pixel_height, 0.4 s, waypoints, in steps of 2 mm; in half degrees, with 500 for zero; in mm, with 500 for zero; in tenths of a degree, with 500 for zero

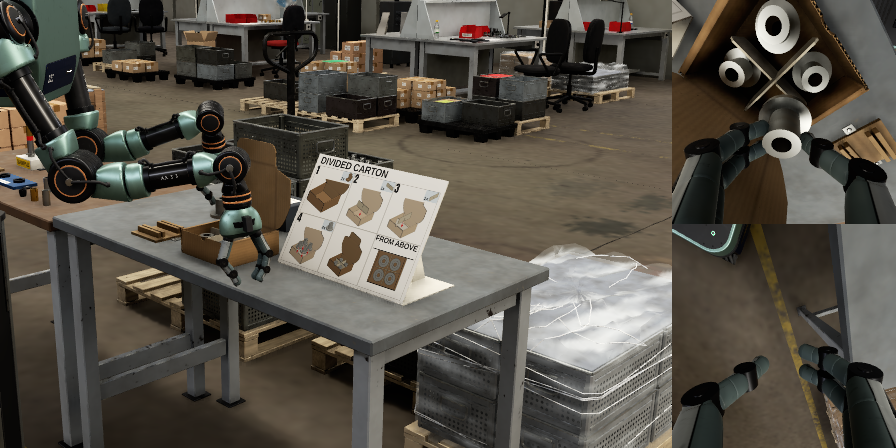R -177 616 1745, 12 99 -6, 85 -7 52, 29, tips 0 -24 145, 12 23 147, -12 23 147. L -295 589 2272, 7 97 25, -100 7 1, 29, tips 0 23 145, 12 -23 146, -12 -24 146. Base. Camera 1548, 0 28 96, 100 -1 0

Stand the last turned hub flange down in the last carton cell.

R246275466500500500501t500499501i500500500m500500500 L227201474499500499485t500482493i500514495m500514496 B500500500
